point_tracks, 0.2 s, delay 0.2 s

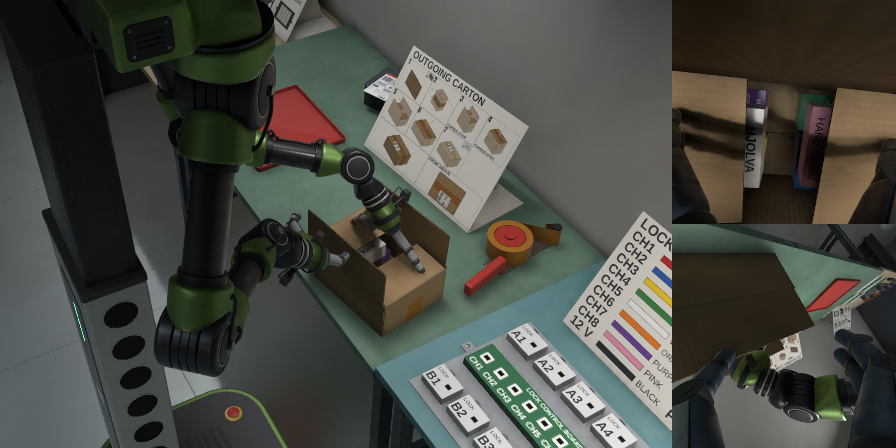R -35 32 1835, 17 -20 96, -83 -56 3, 110, tips 0 -64 146, 12 63 146, -12 63 147. L 119 52 2000, 15 61 78, 64 53 -55, 126, tips 0 106 124, 12 -103 128, -12 -104 127. Base. Camera 1513, 1 -72 -69
0: (306.5, 251.7, 1.720)
1: (344.1, 255.9, 1.833)
2: (292.3, 220.7, 1.837)
3: (0.000, -0.064, 0.146)
4: (0.012, 0.063, 0.146)
5: (-0.012, 0.063, 0.147)
10: (381.9, 213.0, 1.907)
11: (409.9, 264.1, 1.961)
12: (366.2, 228.7, 2.040)
13: (0.000, 0.106, 0.124)
14: (0.012, -0.103, 0.128)
15: (-0.012, -0.104, 0.127)
base: (0.000, 0.000, 0.000)

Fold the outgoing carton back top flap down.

0: (316.1, 247.9, 1.737)
1: (352.8, 252.4, 1.850)
2: (301.4, 217.4, 1.854)
4: (0.012, 0.062, 0.146)
10: (380.4, 216.1, 1.915)
11: (408.2, 267.0, 1.968)
12: (364.6, 231.6, 2.048)
13: (0.000, 0.100, 0.129)
14: (0.012, -0.102, 0.129)
15: (-0.012, -0.100, 0.130)
